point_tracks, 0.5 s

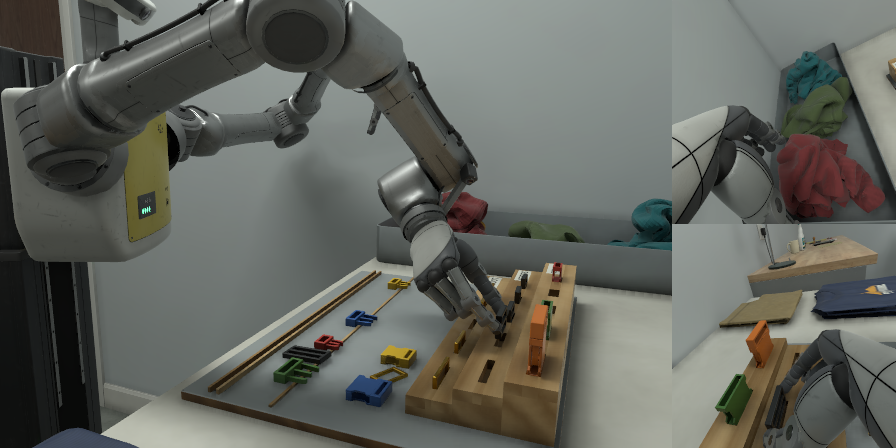R 197 114 693, 64 75 -17, -46 19 -87, 29, tips 13 17 134, 17 75 136, 7 48 70, -11 45 62. L 142 -219 1290, 0 98 19, -100 -1 3, 104, tips 9 10 133, 25 -112 135, 6 -113 135, -11 -113 131. Base. Camera 329, 0 -98 -19
0: (429.5, 241.6, 0.713)
1: (498.2, 308.3, 0.714)
2: (489.8, 321.6, 0.671)
3: (0.013, 0.017, 0.134)
4: (0.017, 0.075, 0.136)
5: (0.007, 0.048, 0.070)
6: (-0.011, 0.045, 0.062)
10: (397.7, 74.7, 1.267)
11: (369.8, 128.3, 1.292)
12: (423.5, 128.3, 1.288)
13: (0.009, 0.010, 0.133)
14: (0.025, -0.112, 0.135)
15: (0.006, -0.113, 0.135)
16: (-0.011, -0.113, 0.131)
base: (0.000, 0.000, 0.000)

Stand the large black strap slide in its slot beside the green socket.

0: (429.7, 242.5, 0.712)
1: (497.0, 311.5, 0.706)
2: (491.2, 320.7, 0.677)
3: (0.013, 0.025, 0.133)
4: (0.017, 0.067, 0.134)
